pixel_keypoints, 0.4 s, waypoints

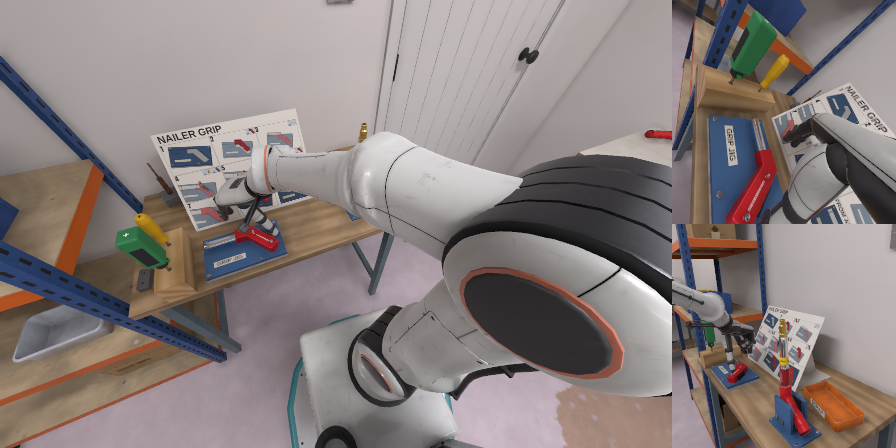R -252 -5 675, -1 50 87, -92 -34 18, 136, tips 21 -15 175, 33 149 177, 9 149 177, -14 57 94, -31 55 85. Base. Camera 615, 0 -62 -78

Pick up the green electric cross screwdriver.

R385449428424498449381479431t500517501i500483501m500484500r500500500l500500500 B500500500
